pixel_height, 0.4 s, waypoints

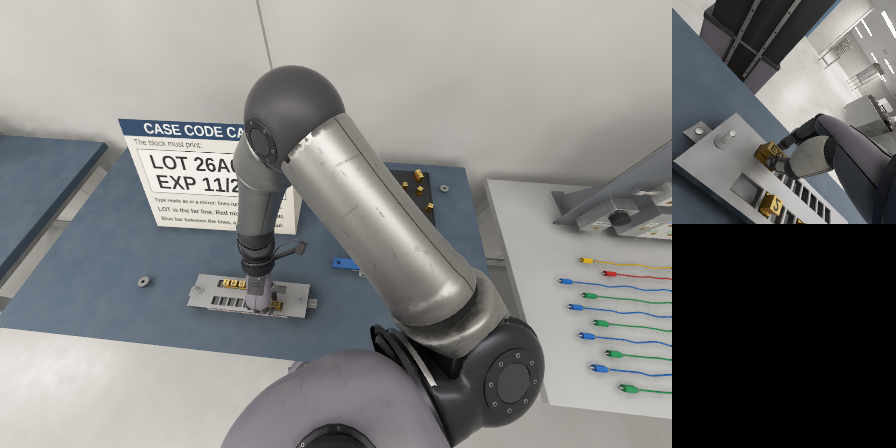R -148 586 129, 4 100 -1, -13 0 -99, 2, tips 13 29 105, 13 49 106, 5 38 53, -8 36 47. Base. Head -25 59. Camera 644, 0 86 51, 100 0 0

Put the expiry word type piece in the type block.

R273304050500500503498t500510497i502490497m500500500r500499501 B500500500
